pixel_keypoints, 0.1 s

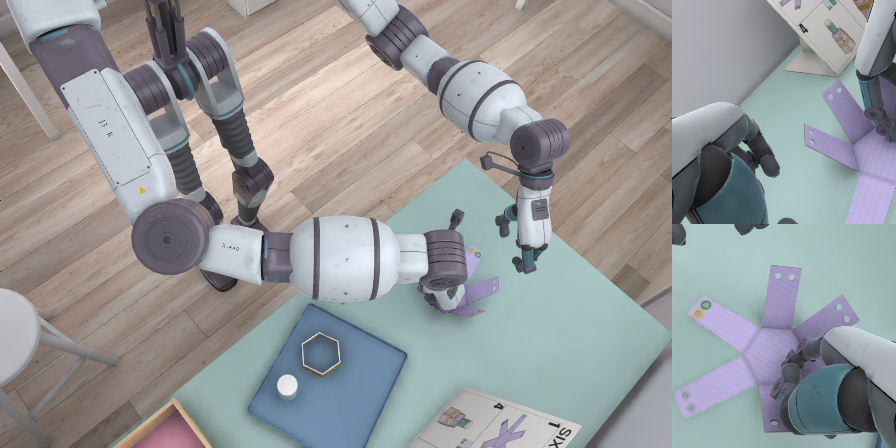R 172 123 1165, -44 2 90, 69 65 33, 0, tips 44 96 117, 40 135 150, 7 50 80. L 376 53 1179, -9 47 88, -25 -86 44, 29, tips 24 -24 133, 25 -92 135, 9 -54 93. Base. Camera 1932, 6 -47 -88

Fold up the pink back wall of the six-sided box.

R614593505575581503581590504t500501500i501506498m500500500 L681497527660524524670547527t500500500i500500500m500500499
